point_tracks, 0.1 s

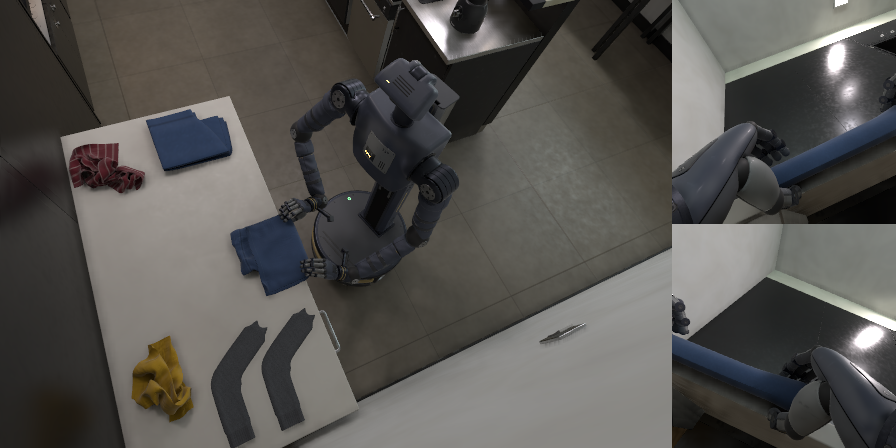R -202 -9 1603, -74 62 -28, 3 -38 -92, 40, tips 15 20 124, 21 75 125, 4 75 125, -12 77 122, -27 78 109. L -124 163 1534, -100 3 -5, -3 38 92, 43, tips 15 -18 125, 21 -75 126, 4 -77 125, -13 -76 122, -27 -78 109. Base. Camera 2252, 11 -41 -90
0: (307.4, 202.8, 1.637)
1: (285.6, 223.5, 1.631)
2: (284.3, 217.8, 1.575)
3: (0.015, 0.020, 0.124)
4: (0.021, 0.075, 0.125)
5: (0.004, 0.075, 0.125)
6: (-0.012, 0.077, 0.122)
7: (-0.027, 0.078, 0.109)
10: (333.9, 264.0, 1.539)
11: (303.3, 267.3, 1.563)
12: (302.6, 262.7, 1.504)
13: (0.015, -0.018, 0.125)
14: (0.021, -0.075, 0.126)
15: (0.004, -0.077, 0.125)
16: (-0.013, -0.076, 0.122)
17: (-0.027, -0.078, 0.109)
base: (0.000, 0.000, 0.000)

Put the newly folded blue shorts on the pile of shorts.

0: (307.4, 202.7, 1.636)
1: (285.4, 222.9, 1.626)
2: (284.4, 218.3, 1.580)
3: (0.015, 0.032, 0.122)
4: (0.021, 0.069, 0.125)
5: (0.004, 0.073, 0.124)
6: (-0.012, 0.070, 0.122)
7: (-0.027, 0.072, 0.109)
10: (334.0, 264.0, 1.540)
11: (303.3, 267.0, 1.558)
12: (302.7, 263.1, 1.509)
13: (0.016, -0.029, 0.123)
14: (0.021, -0.070, 0.125)
15: (0.004, -0.074, 0.124)
16: (-0.013, -0.071, 0.122)
17: (-0.027, -0.072, 0.109)
